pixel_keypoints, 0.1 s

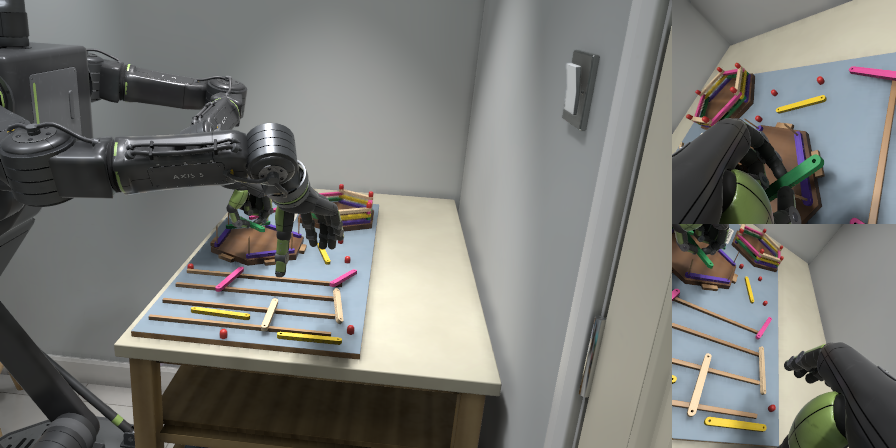R -58 48 987, -3 92 40, 44 -35 83, 96, tips 15 -12 123, 21 106 124, 4 106 125, -13 107 122, -28 104 102. L -179 9 1316, -4 94 33, -76 18 -62, 1, tips 17 -34 106, 18 -57 108, 7 -44 67, -10 -42 60, -22 -40 54. Base. Camera 557, 5 -94 -34

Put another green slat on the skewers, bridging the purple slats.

R463439500t500500500i500500500r500500500 L405422517403504518408501516t500499499i501503499m500500500r500500500l500500500 B500500500
